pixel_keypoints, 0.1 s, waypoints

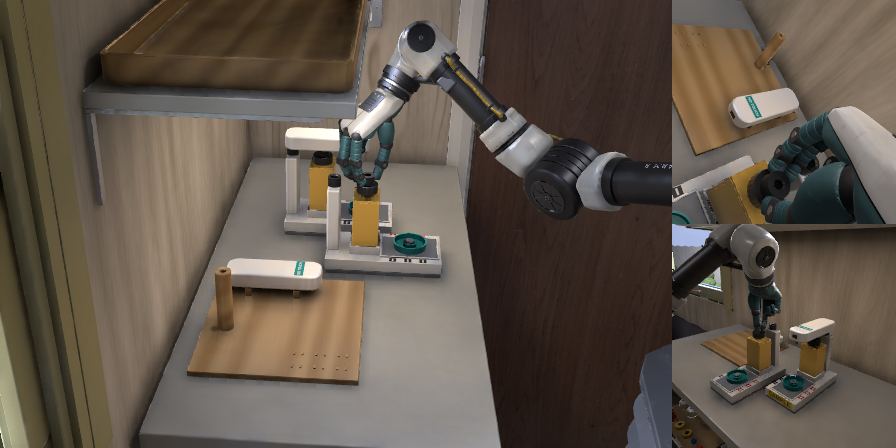R 51 -82 1334, -2 89 46, -85 23 -47, 19, tips 15 28 125, 24 62 126, 6 61 125, -10 40 66, -21 39 60. Base. Camera 715, 2 -88 -47

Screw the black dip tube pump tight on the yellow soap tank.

R532322501536424495523425507t500506499i500496499m500498499r500500501l500500500 B500500500
